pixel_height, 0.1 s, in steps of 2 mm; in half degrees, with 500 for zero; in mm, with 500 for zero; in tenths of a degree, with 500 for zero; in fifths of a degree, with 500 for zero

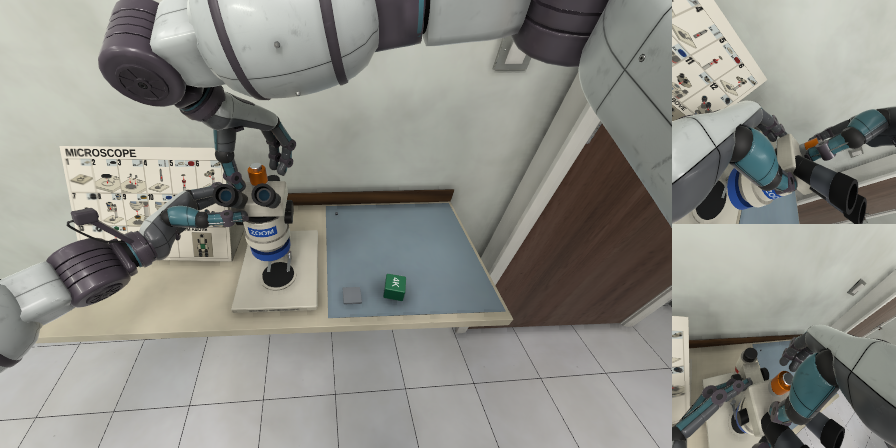R -148 301 471, 0 100 1, 69 -1 73, 67, tips 21 15 152, 34 102 154, 9 102 155. L -195 357 442, 98 0 21, 21 -13 -97, 74, tips 18 -20 156, 33 -111 157, 9 -118 154. Base. Head -3 43. Camera 1354, 0 68 73, 100 0 0

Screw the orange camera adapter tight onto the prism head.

R257172526500500500513t501487500i500500500m500500500 L237203499500499500485t501484499i499510501m500500500 B500500500 E501500
